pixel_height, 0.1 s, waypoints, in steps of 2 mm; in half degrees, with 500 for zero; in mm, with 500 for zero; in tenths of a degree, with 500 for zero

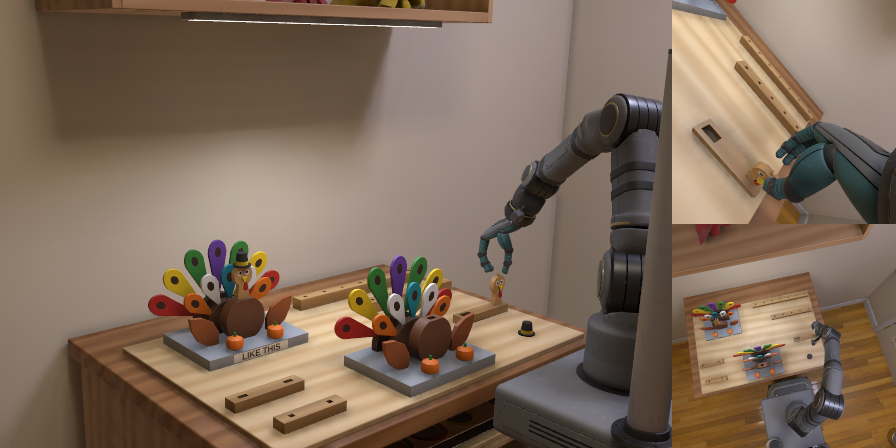R 350 472 1607, 8 99 -9, -69 12 71, 28, tips 13 19 104, 18 60 105, 4 60 105. Base. Camera 1464, 0 23 97, 100 -2 0

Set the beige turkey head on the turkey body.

R496278484500500499500t500500499i500500500m500500500 B500501500
